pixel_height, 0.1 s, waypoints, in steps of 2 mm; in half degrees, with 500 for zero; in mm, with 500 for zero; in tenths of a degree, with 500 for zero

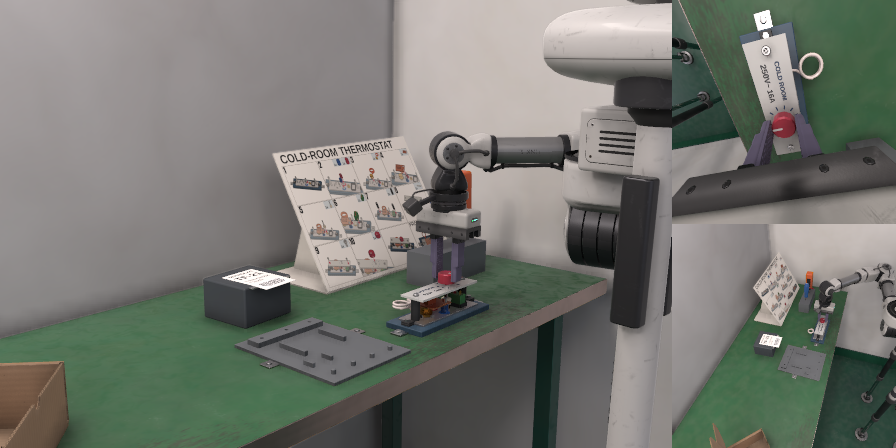R 200 402 1410, 0 100 -1, -73 0 69, 31. Base. Camera 1284, 0 21 98, 100 1 0

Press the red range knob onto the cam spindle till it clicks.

R446278435500501500469 B500500500
